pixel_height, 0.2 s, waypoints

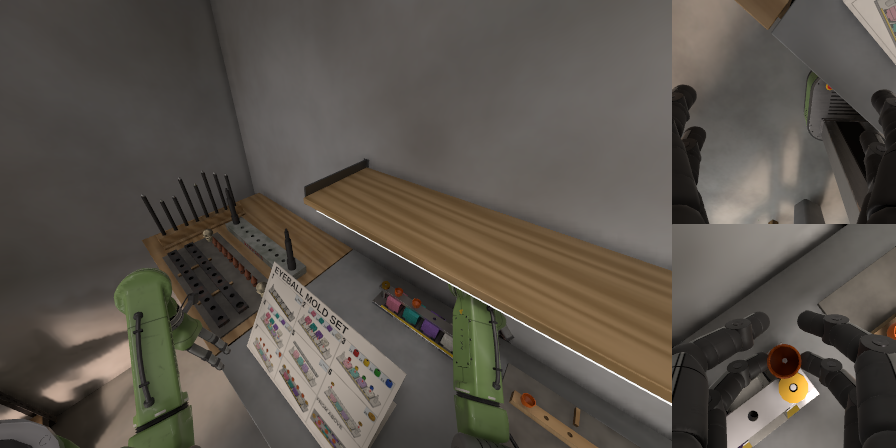R 434 627 355, 54 84 8, 20 -4 -98, 20, tips 19 -18 146, 18 18 146, -18 19 146, -18 -20 147. L -353 610 277, 0 100 0, 100 0 -7, 126, tips 18 74 147, 18 -74 147, -18 -74 147, -18 74 147. Base. Camera 746, 0 59 81, 100 0 0

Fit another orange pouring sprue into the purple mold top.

R472318121500483497501t500500500i500500500m500491497r500510497 L193354137 B500500500
